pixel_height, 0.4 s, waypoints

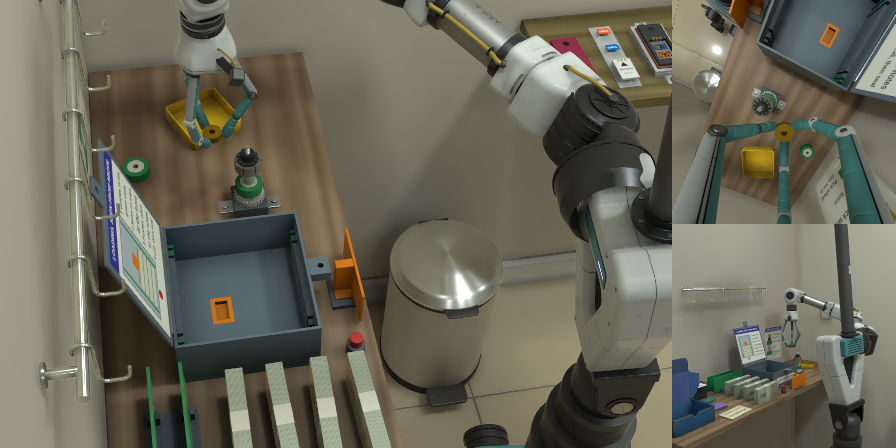R -146 1106 1098, 0 100 0, -99 0 -12, 24, tips 0 -19 199, 16 9 199, -16 10 199. Base. Camera 1276, 3 77 64, 100 -4 0

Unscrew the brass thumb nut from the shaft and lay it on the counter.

R183171081500527501486t500508498i486493494m511492496 B500500500
